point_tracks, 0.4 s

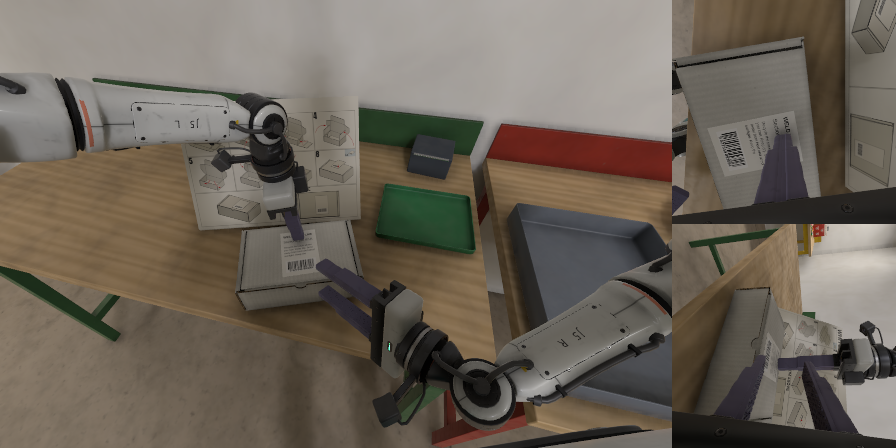R -16 96 476, -68 -36 64, -4 -85 -52, 50. L -82 20 594, 10 65 75, -13 -74 66, 0. Base. Head -8 48. Camera 553, 0 -67 -74
0: (381.5, 320.8, 0.399)
1: (327.1, 294.5, 0.494)
2: (324.5, 263.7, 0.458)
10: (282.6, 190.3, 0.504)
11: (296.2, 228.7, 0.601)
12: (296.6, 235.9, 0.588)
base: (0.000, 0.000, 0.000)
head: (-0.139, 0.839)

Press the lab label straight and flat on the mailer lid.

0: (402.2, 331.1, 0.368)
1: (339.7, 300.6, 0.462)
2: (338.2, 268.2, 0.426)
10: (282.8, 205.1, 0.485)
11: (297.0, 242.1, 0.582)
12: (297.4, 250.0, 0.569)
head: (-0.142, 0.839)
